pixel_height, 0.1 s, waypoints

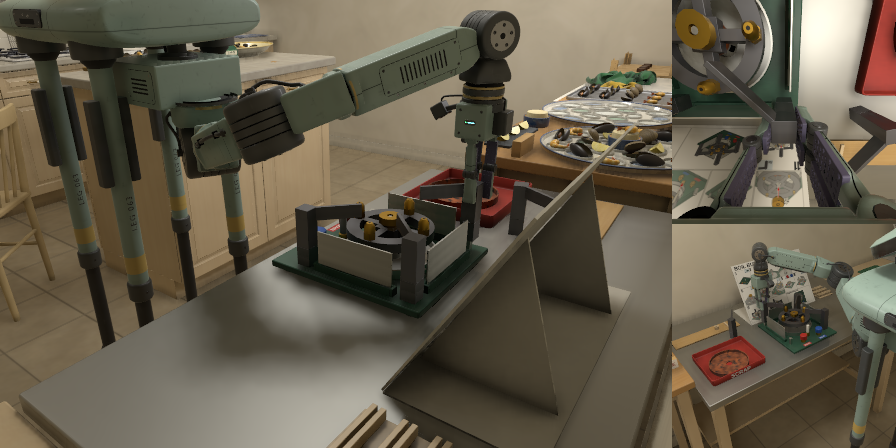R 227 311 846, 0 100 0, 60 0 80, 26. Base. Camera 445, -1 40 92, 100 2 0

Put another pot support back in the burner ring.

R473193126500500500489 B500500500
